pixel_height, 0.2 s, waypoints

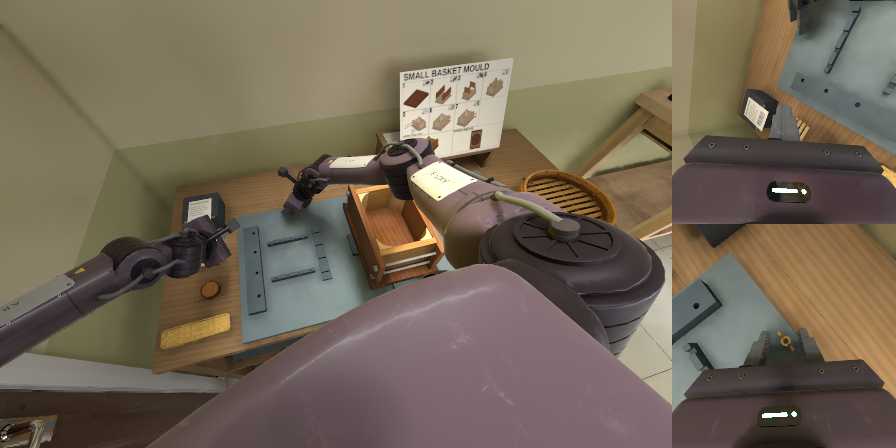R -175 728 566, -53 83 18, 33 0 94, 42. L -300 575 358, -7 72 69, 44 64 -63, 0. Base. Head -35 56. Camera 778, 0 83 56, 100 0 0

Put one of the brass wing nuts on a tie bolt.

R287207041500500500500 L222232203500500500501 B500500500 E501500
